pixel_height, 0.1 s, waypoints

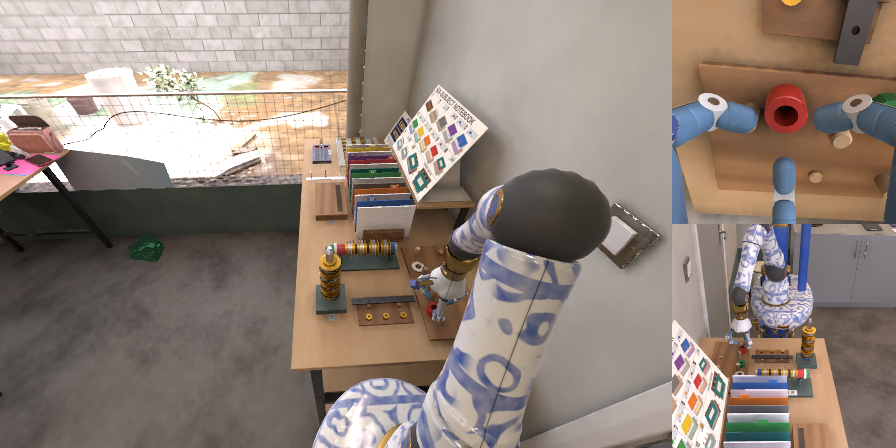R 282 677 403, 0 100 0, 37 0 93, 44, tips 0 -30 133, 26 15 132, -26 15 132. Base. Camera 735, 0 68 74, 100 0 0

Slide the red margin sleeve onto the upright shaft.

R433307038500499500501t500500500i500500500m500500500
